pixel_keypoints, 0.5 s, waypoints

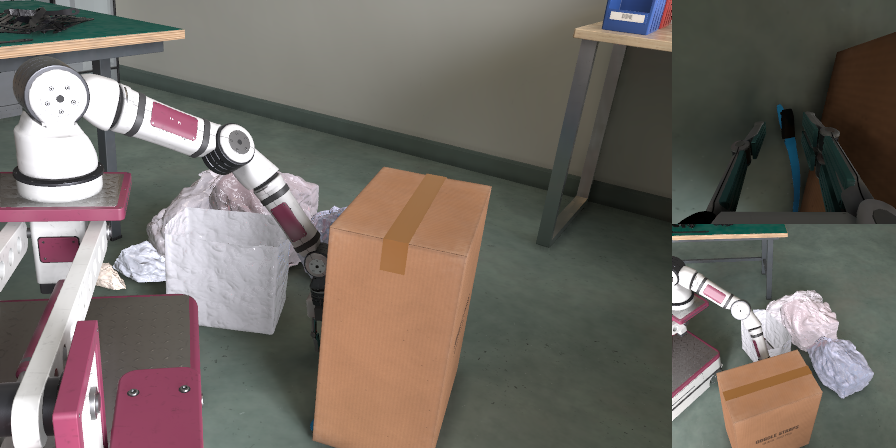R -20 314 1684, 8 92 38, 98 1 -21, 46. Camera 1021, 8 -91 -41

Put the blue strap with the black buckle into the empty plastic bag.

R490626500481685500506685502
